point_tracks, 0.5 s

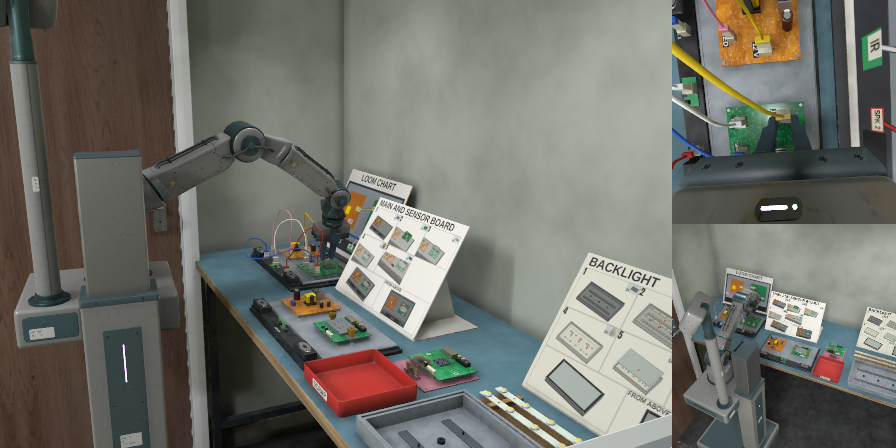R -30 100 1999, -15 84 52, 91 -9 41, 19. Base. Camera 1431, 0 -97 -23
0: (331.1, 222.5, 1.937)
1: (320.1, 254.9, 1.991)
2: (331.3, 253.5, 2.007)
base: (0.000, 0.000, 0.000)

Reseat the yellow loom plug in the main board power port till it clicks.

0: (331.1, 223.2, 1.937)
1: (322.9, 255.2, 1.995)
2: (328.6, 254.4, 2.003)
